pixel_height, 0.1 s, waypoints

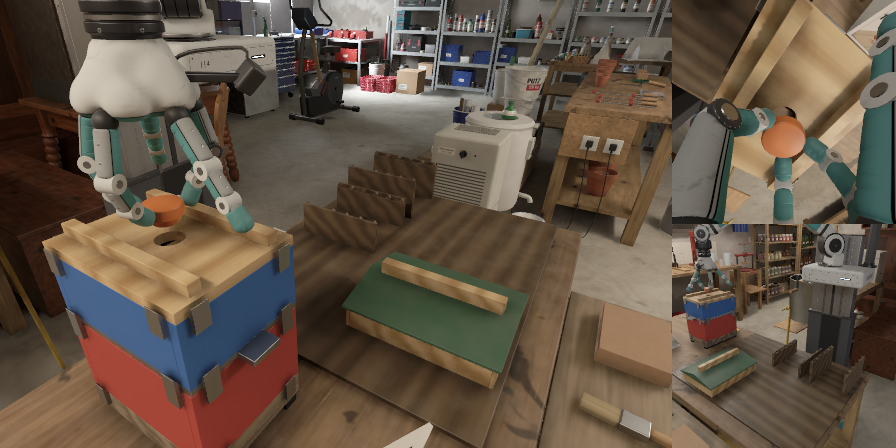R -173 170 370, 0 100 0, -77 0 -64, 38, tips 0 -27 146, 106 -34 135, 16 21 146, -17 22 146, -108 -35 134. Base. Camera 467, 0 47 88, 100 -1 0

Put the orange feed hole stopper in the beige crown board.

R163210285500500499485t500502499i501500499m498498499r501498499l499500500 B500499500
